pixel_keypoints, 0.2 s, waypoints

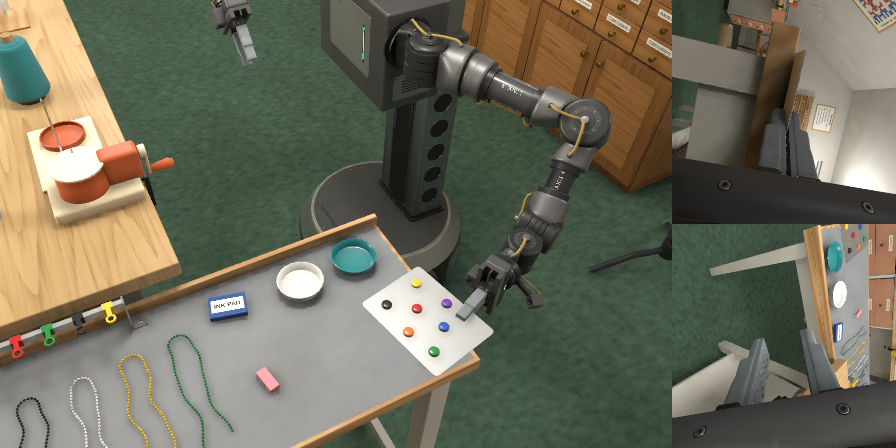R -189 -361 1346, 33 94 8, 33 -4 -94, 30. L 235 169 1151, -66 54 -52, 0 -69 -72, 1. Camera 946, 0 -69 -72

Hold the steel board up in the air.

R393171500 L659578500626632502624639498
